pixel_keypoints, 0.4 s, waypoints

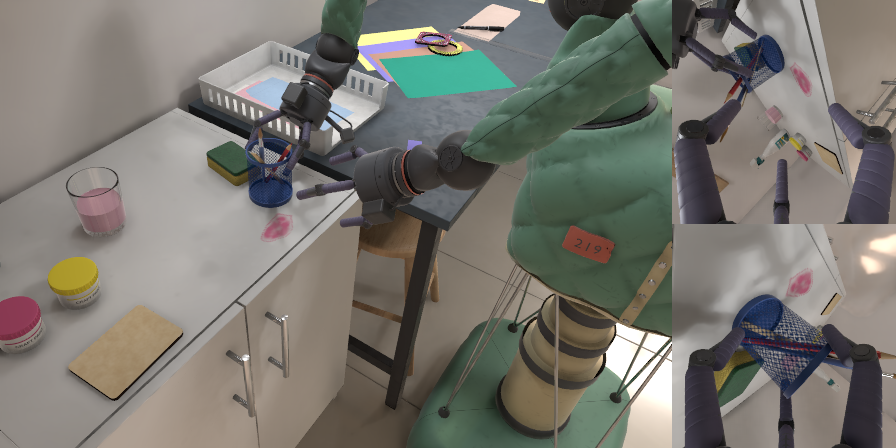R -111 -110 994, -47 88 -11, 58 21 -79, 93. L -18 -47 856, -75 14 65, 47 81 37, 102. Camera 656, 5 -74 -67

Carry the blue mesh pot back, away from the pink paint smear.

R448286460403370459431379460 L549432500
